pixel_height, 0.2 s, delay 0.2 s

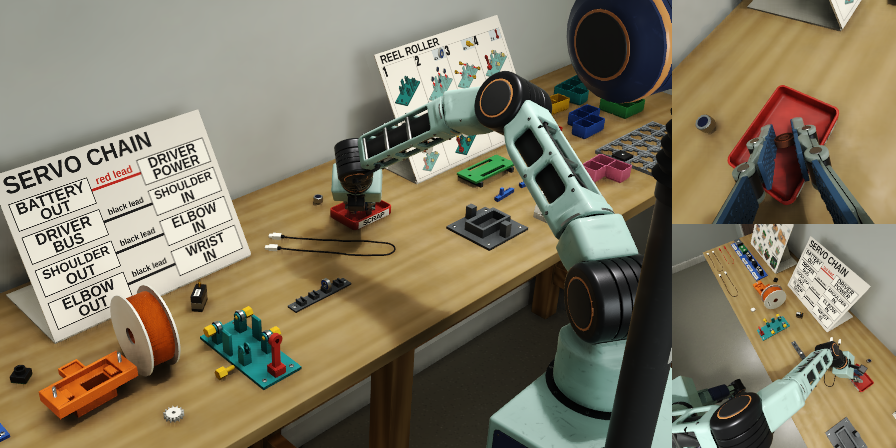R 56 967 1690, 7 73 68, 100 -2 -9, 20. Camera 995, 0 51 86, 100 0 0

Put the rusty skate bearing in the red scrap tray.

R360205028500500500515
